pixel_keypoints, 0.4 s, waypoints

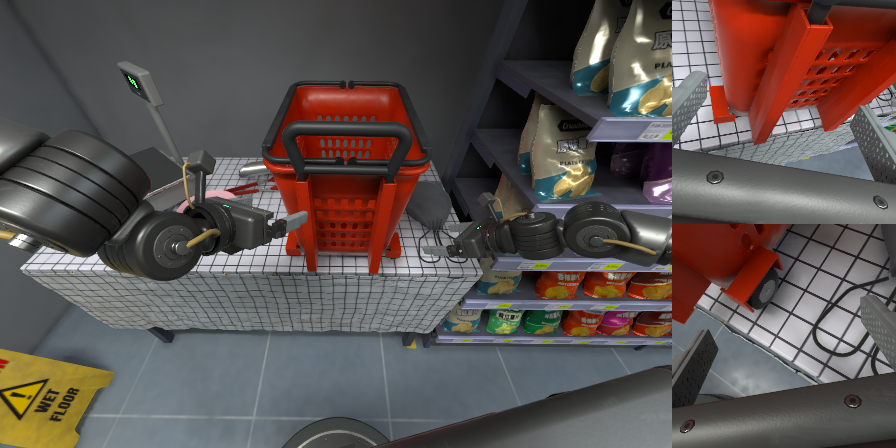R 275 38 661, -51 8 86, 75 -44 48, 110. L -114 -25 458, 39 -22 89, 91 25 -34, 110. Camera 643, 0 -70 -72

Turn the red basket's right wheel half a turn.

done
